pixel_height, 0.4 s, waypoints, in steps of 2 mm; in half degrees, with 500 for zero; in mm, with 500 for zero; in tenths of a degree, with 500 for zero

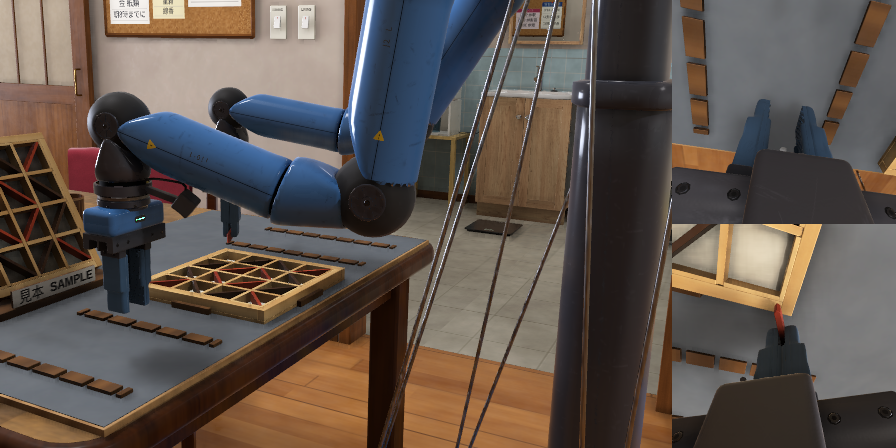R -190 336 1370, 0 100 0, -100 0 3, 4. L -260 318 919, 0 100 0, 47 0 88, 26. Base. Camera 1120, 0 23 97, 100 -1 0

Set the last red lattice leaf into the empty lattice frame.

R229241388500469499496 L128297401 B500500500
